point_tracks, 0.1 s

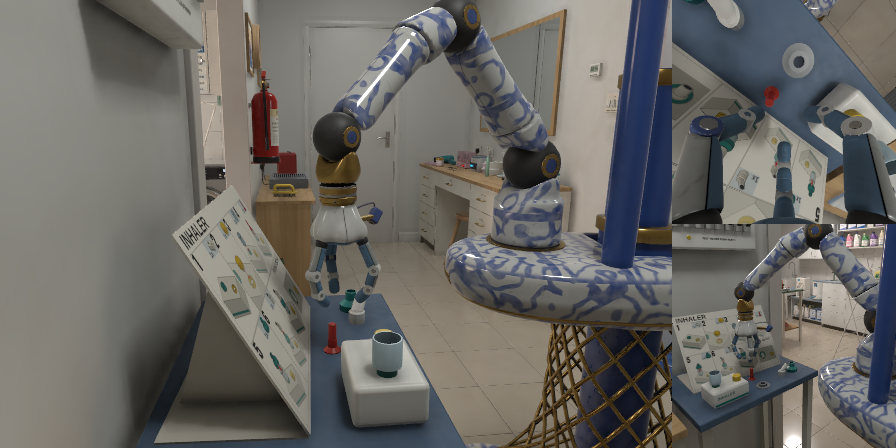R 6 112 778, 2 98 21, 26 20 -94, 51, tips 0 -34 146, 28 17 146, -29 17 146. Base. Camera 390, 0 -98 -21
0: (337.5, 219.9, 0.753)
1: (333.3, 284.7, 0.812)
2: (345.0, 299.0, 0.745)
3: (0.000, -0.034, 0.146)
4: (0.028, 0.017, 0.146)
5: (-0.029, 0.017, 0.146)
base: (0.000, 0.000, 0.000)

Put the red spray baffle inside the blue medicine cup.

0: (331.2, 229.7, 0.775)
1: (327.3, 291.8, 0.835)
2: (338.3, 306.8, 0.767)
3: (0.000, -0.033, 0.146)
4: (0.029, 0.017, 0.146)
